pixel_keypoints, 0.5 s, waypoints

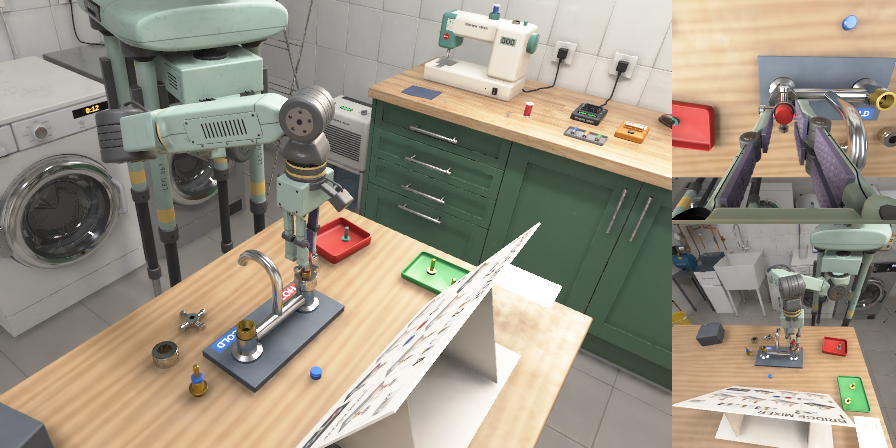R -56 43 891, -6 83 55, -59 42 -69, 24. Base. Camera 681, 6 -82 -56

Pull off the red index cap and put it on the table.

R469445500471531491464539510 B500500500
